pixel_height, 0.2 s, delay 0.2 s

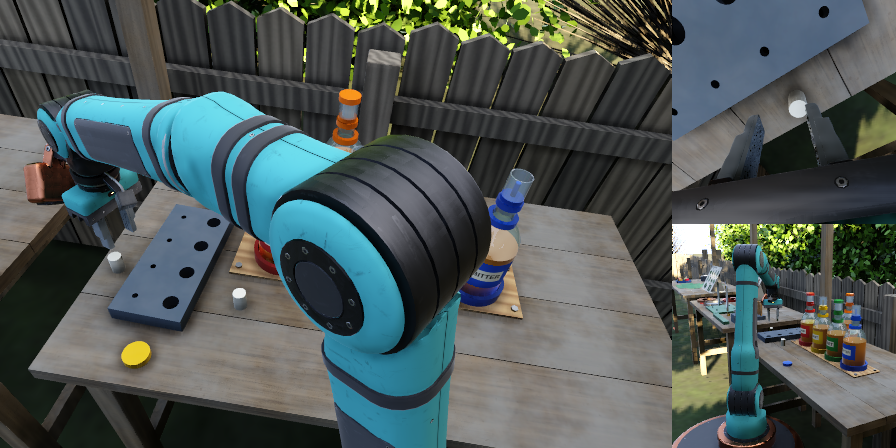R -342 594 560, 0 100 0, -46 0 -89, 40. Camera 691, 6 69 72, 100 -9 0

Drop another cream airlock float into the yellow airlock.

R109245066500500501500
